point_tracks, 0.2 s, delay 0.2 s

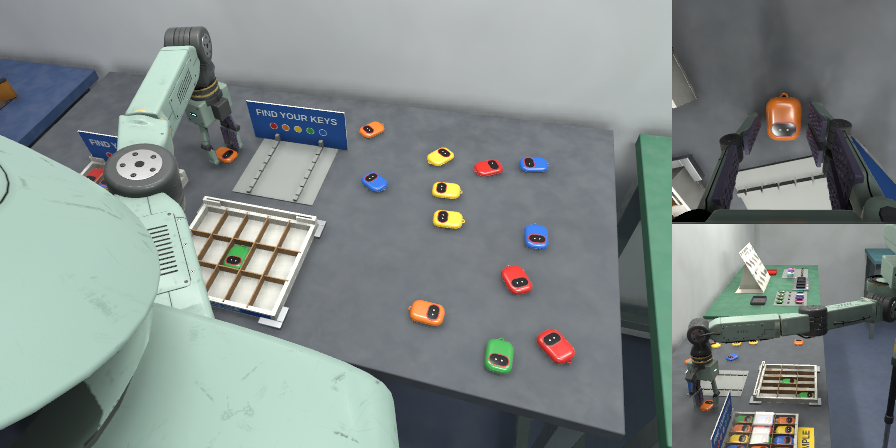R -250 -168 1116, 8 65 76, 53 -67 51, 52. Base. Camera 736, -9 -65 -75
0: (206.6, 101.9, 1.025)
1: (210.8, 156.9, 1.097)
2: (232.1, 137.5, 1.134)
base: (0.000, 0.000, 0.000)

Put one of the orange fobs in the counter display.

0: (207.2, 103.5, 1.028)
1: (214.1, 155.7, 1.104)
2: (230.0, 141.2, 1.132)
